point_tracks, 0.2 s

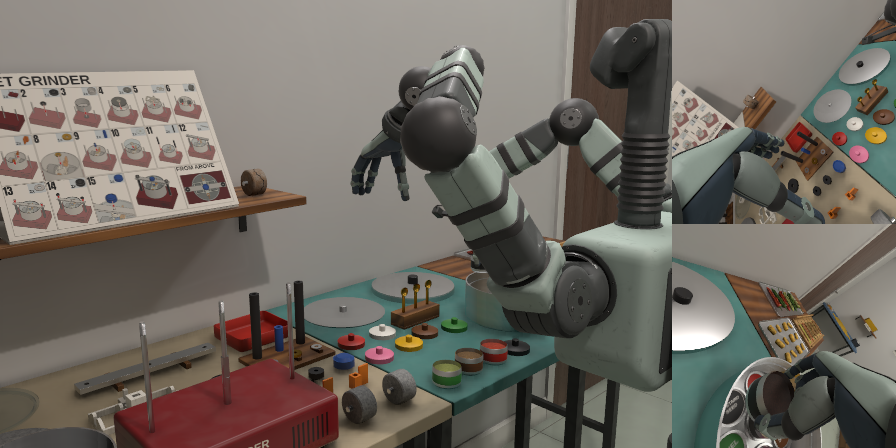R 350 82 1535, 3 98 22, 59 -20 78, 33, tips 13 8 104, 13 68 105, 5 37 53, -8 36 47. L 85 -56 1130, 2 97 23, 64 16 -75, 81, tips 13 10 103, 18 -89 104, 3 -89 105, -11 -90 102. Base. Camera 573, -2 -97 -23
0: (483.1, 207.8, 1.508)
1: (477.6, 260.0, 1.514)
2: (486.9, 254.8, 1.555)
3: (0.013, 0.008, 0.104)
4: (0.013, 0.068, 0.105)
5: (0.005, 0.037, 0.053)
6: (-0.008, 0.036, 0.047)
10: (383.2, 121.5, 1.103)
11: (404.4, 194.4, 1.092)
12: (364.3, 187.5, 1.168)
13: (0.013, 0.010, 0.103)
14: (0.018, -0.089, 0.104)
15: (0.003, -0.089, 0.105)
16: (-0.011, -0.090, 0.102)
base: (0.000, 0.000, 0.000)

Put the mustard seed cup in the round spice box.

0: (482.9, 212.1, 1.517)
1: (478.7, 263.2, 1.530)
2: (485.2, 259.3, 1.559)
3: (0.014, 0.024, 0.103)
4: (0.014, 0.052, 0.103)
5: (0.005, 0.037, 0.054)
6: (-0.008, 0.035, 0.047)
10: (383.4, 121.4, 1.103)
11: (404.5, 194.4, 1.092)
12: (364.4, 187.4, 1.168)
